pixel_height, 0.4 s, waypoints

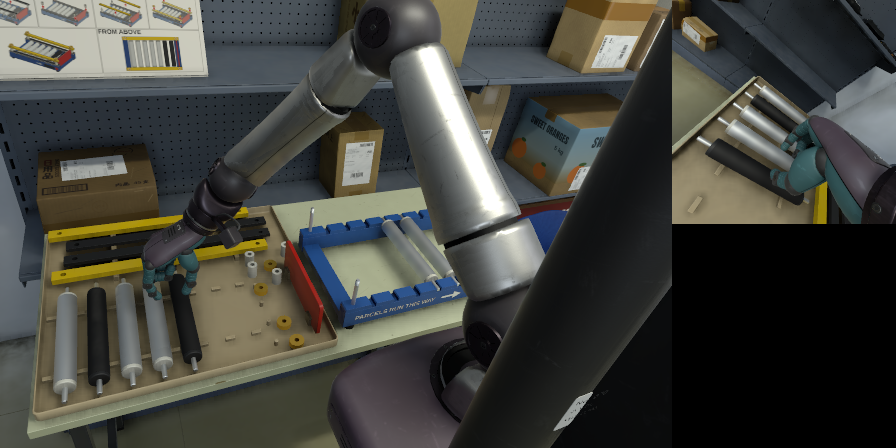R -210 623 598, 1 100 0, -92 0 -39, 18, tips 15 23 124, 15 71 126, 7 43 74, -10 40 66, -21 39 60. Base. Camera 710, 8 59 80, 99 -13 0

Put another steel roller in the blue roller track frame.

R153305061500500501500t500500500i500500500m500500500l501500500
